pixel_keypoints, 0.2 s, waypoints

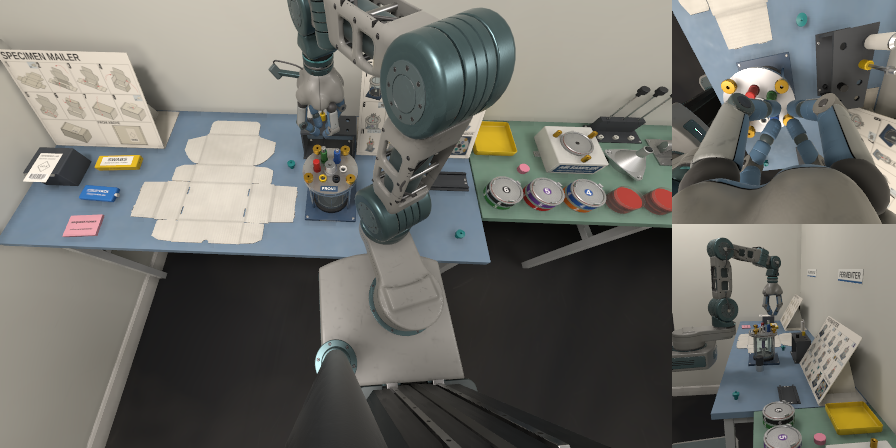R -34 -249 638, 0 40 92, 85 -49 21, 18, tips 0 -19 157, 19 0 157, 0 18 157, -19 0 157. Base. Camera 756, 0 -40 -92

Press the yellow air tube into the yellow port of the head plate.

R482269535480342524490326534t500499501i502500501m500502501r498500501 B500500500
